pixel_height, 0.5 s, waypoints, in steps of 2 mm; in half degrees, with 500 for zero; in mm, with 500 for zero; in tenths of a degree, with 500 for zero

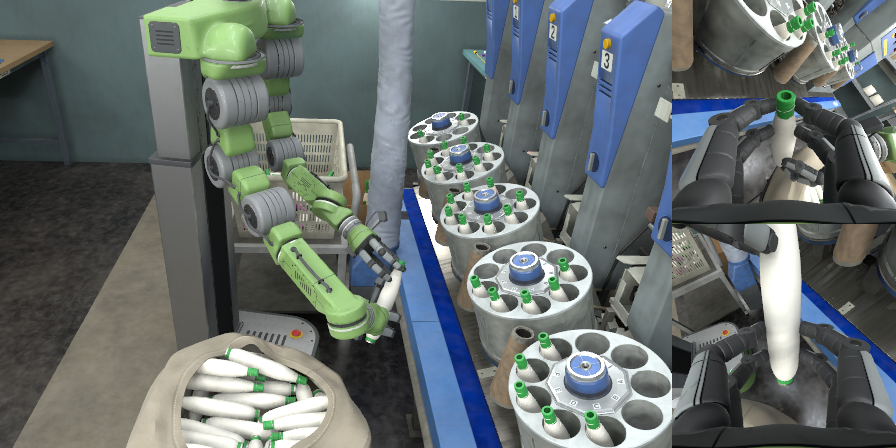R 133 844 1022, 35 59 73, 87 9 -49, 32, tips 19 -25 146, 18 23 145, -18 24 146, -18 -24 146. L 169 760 1086, 65 34 -68, -41 -60 -69, 12, tips 19 15 145, 18 -13 145, -18 -18 146, -18 20 146. Base. Camera 1566, 2 50 87, 100 -3 0

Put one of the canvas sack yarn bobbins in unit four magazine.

R378316361500500500525t500488500i500514501m500513500r500488500 L394272403500500500488t500490496i500516493m500522491r500478492 B500500500
